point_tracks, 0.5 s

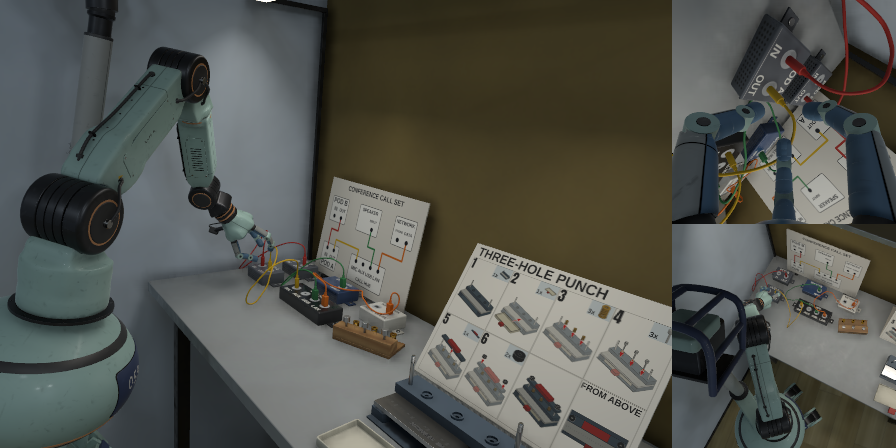R -217 73 1484, 50 63 59, 59 -75 30, 45, tips 0 -31 146, 26 15 147, -26 15 146. Base. Camera 539, 7 -97 -23
0: (234.6, 222.0, 1.413)
1: (253.0, 256.8, 1.474)
2: (267.1, 239.8, 1.494)
3: (0.000, -0.031, 0.146)
4: (0.026, 0.015, 0.147)
5: (-0.026, 0.015, 0.146)
base: (0.000, 0.000, 0.000)

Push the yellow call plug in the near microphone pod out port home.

0: (211.6, 191.2, 1.354)
1: (231.5, 229.1, 1.415)
2: (247.0, 211.3, 1.435)
4: (0.027, 0.016, 0.147)
5: (-0.027, 0.016, 0.146)
